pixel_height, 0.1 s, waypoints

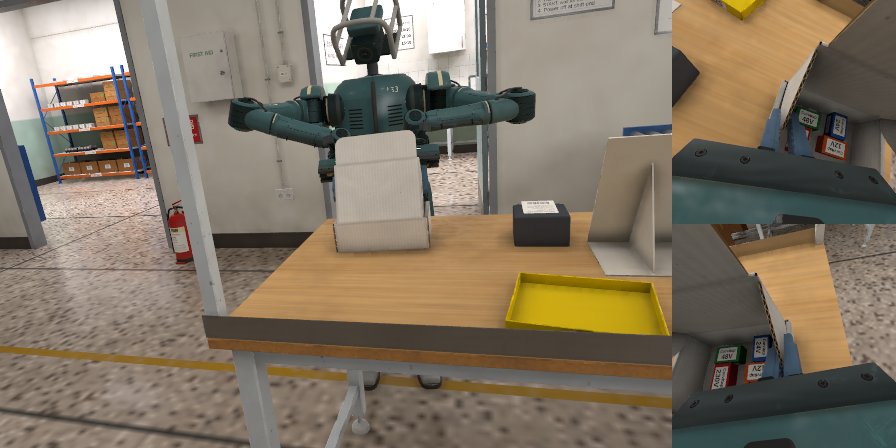R -24 279 1204, -9 60 -80, -99 0 12, 2. L 189 274 1176, -8 73 -68, -100 -3 9, 12. Base. Camera 414, -3 28 96, 99 11 0

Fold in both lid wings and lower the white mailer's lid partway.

R338197131500499498498 L420181156533506494499 B500500500
